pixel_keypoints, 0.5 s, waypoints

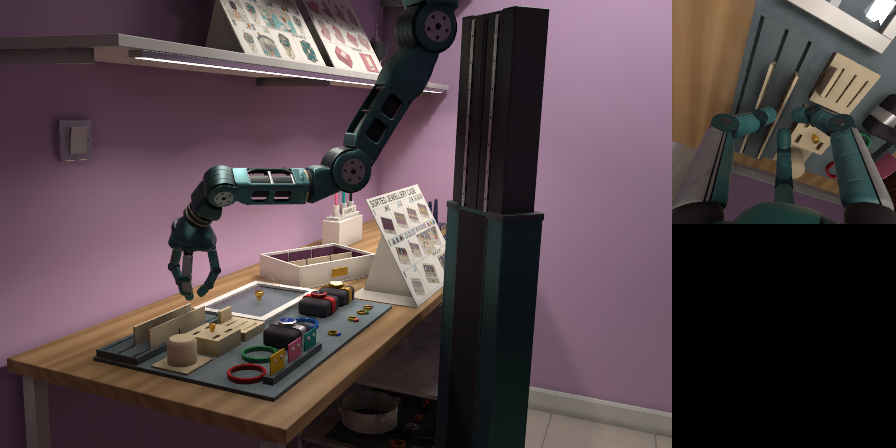R -303 140 1370, -7 98 21, 86 16 -49, 22, tips 0 -19 152, 17 10 152, -16 9 152. Base. Camera 489, 2 -98 -17

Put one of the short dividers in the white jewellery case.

R356550504349629501362634505i500500500m500500500 B500500500
